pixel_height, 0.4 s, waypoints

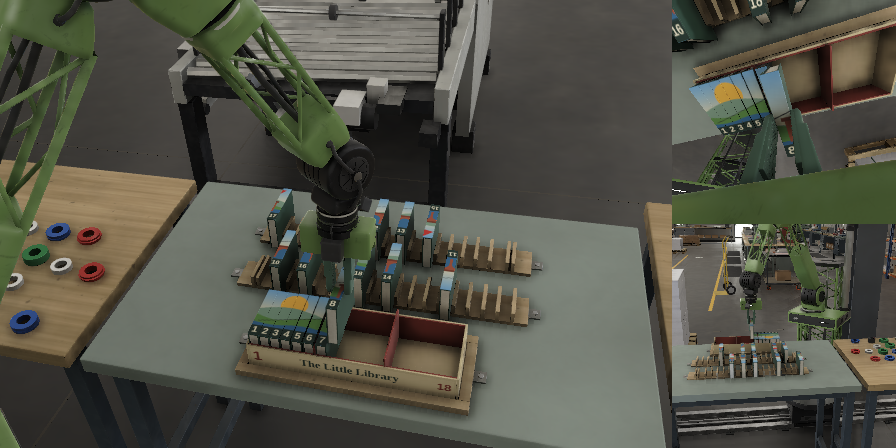R -36 779 833, -2 100 -7, 97 0 -26, 18. Base. Camera 933, -3 61 79, 100 6 0

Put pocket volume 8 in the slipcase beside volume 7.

R340301128500500500491 B500500500
